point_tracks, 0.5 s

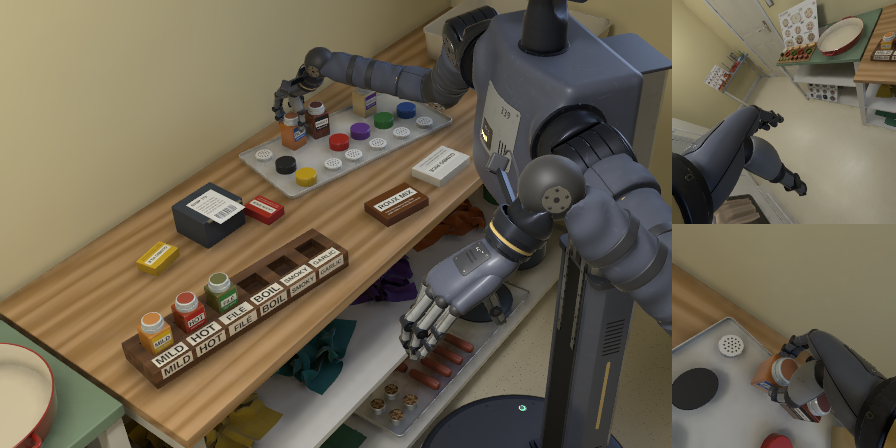R -113 -258 2261, 6 79 61, -74 -38 56, 45, tips 15 15 124, 24 75 125, 7 75 126, -10 40 66, -21 39 60. L 145 128 1090, 6 79 61, 96 -21 17, 96, tips 15 12 123, 21 -106 124, 4 -106 125, -13 -107 122, -28 -104 102. Base. Camera 1238, -6 -79 -61
0: (286.0, 79.7, 2.188)
1: (299.7, 125.6, 2.243)
2: (281.5, 117.7, 2.280)
3: (0.015, 0.015, 0.124)
4: (0.024, 0.075, 0.125)
5: (0.007, 0.075, 0.126)
6: (-0.010, 0.040, 0.066)
7: (-0.021, 0.039, 0.060)
10: (455.1, 251.6, 1.017)
11: (497.2, 316.1, 1.101)
12: (408.5, 337.9, 1.080)
13: (0.015, 0.012, 0.123)
14: (0.021, -0.106, 0.124)
15: (0.004, -0.106, 0.125)
16: (-0.013, -0.107, 0.122)
17: (-0.028, -0.104, 0.102)
base: (0.000, 0.000, 0.000)

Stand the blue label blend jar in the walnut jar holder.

0: (285.7, 79.1, 2.184)
1: (297.0, 124.0, 2.243)
2: (283.7, 118.2, 2.270)
3: (0.017, 0.046, 0.117)
4: (0.023, 0.060, 0.122)
5: (0.006, 0.060, 0.121)
6: (-0.010, 0.040, 0.061)
7: (-0.020, 0.039, 0.055)
10: (455.2, 251.7, 1.017)
11: (497.3, 316.2, 1.100)
12: (408.5, 338.1, 1.080)
